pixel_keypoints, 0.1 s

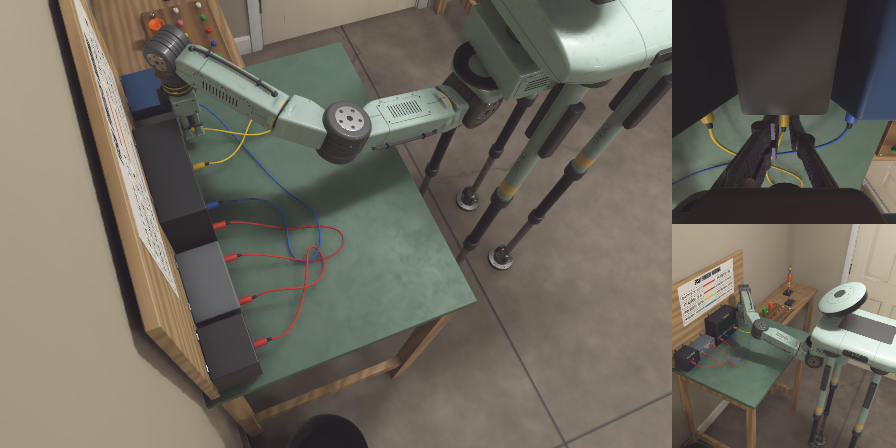R -327 -219 1252, -5 43 90, -37 -84 39, 12. Base. Camera 1105, 6 -44 -90

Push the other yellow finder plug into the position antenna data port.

R342305499353361501352352497 B500500500
